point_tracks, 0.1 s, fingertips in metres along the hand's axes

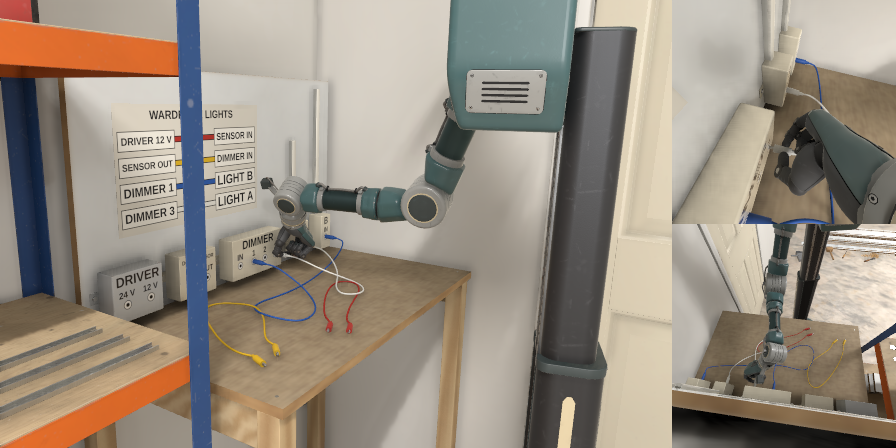R -140 89 1462, -46 83 32, 60 2 80, 0, tips 17 35 106, 19 57 108, 7 44 64, -10 43 57, -22 42 51. Base. Camera 442, 2 -98 -21
0: (301.5, 219.1, 1.423)
1: (278.4, 257.5, 1.454)
2: (283.6, 257.3, 1.470)
3 thumb: (0.017, 0.035, 0.106)
4 index: (0.019, 0.057, 0.108)
5 middle: (0.007, 0.044, 0.064)
6 ring: (-0.010, 0.043, 0.057)
7 little: (-0.022, 0.042, 0.051)
base: (0.000, 0.000, 0.000)

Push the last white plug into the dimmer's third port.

0: (300.3, 218.9, 1.424)
1: (277.1, 257.3, 1.455)
2: (282.3, 257.1, 1.471)
3 thumb: (0.022, 0.062, 0.086)
4 index: (0.025, 0.032, 0.088)
5 middle: (0.007, 0.044, 0.065)
6 ring: (-0.011, 0.043, 0.057)
7 little: (-0.021, 0.041, 0.052)
